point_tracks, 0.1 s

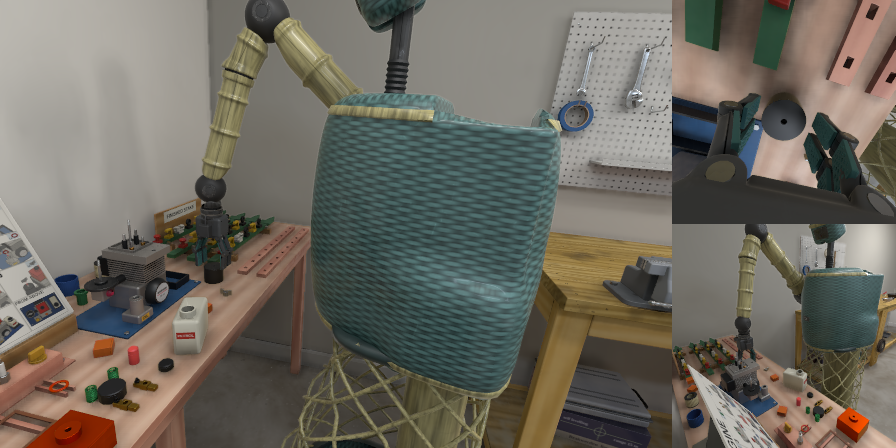R -381 114 1110, -7 95 30, 98 13 -17, 69. Base. Camera 529, 7 -95 -29
0: (211.2, 223.1, 1.073)
1: (199.4, 257.7, 1.117)
2: (225.8, 261.8, 1.102)
base: (0.000, 0.000, 0.000)

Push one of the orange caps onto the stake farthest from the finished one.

0: (211.2, 227.6, 1.077)
1: (199.4, 261.9, 1.120)
2: (225.6, 266.1, 1.106)
